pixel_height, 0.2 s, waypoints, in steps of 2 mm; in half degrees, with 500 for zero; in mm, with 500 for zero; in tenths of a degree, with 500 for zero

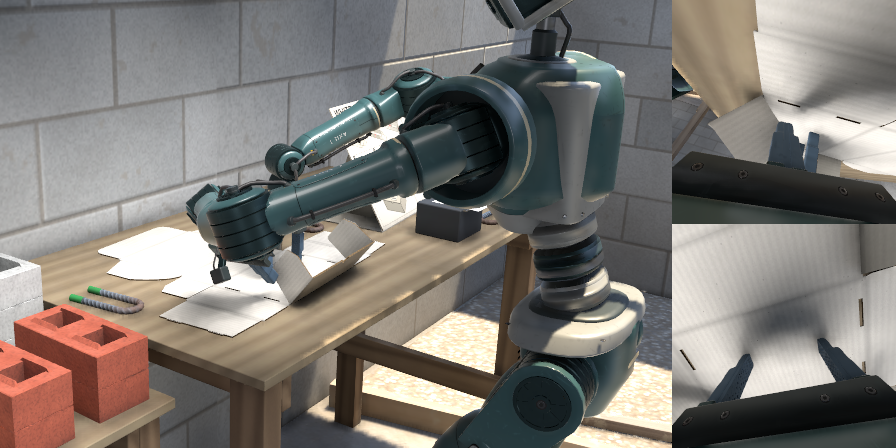R -82 603 1634, -1 100 0, 53 0 85, 90. L -97 570 1492, 45 74 50, -82 12 56, 0. Base. Camera 1398, 1 30 95, 100 -4 0

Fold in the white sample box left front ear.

R281271391501500500501 L258276416505506511500 B500500500
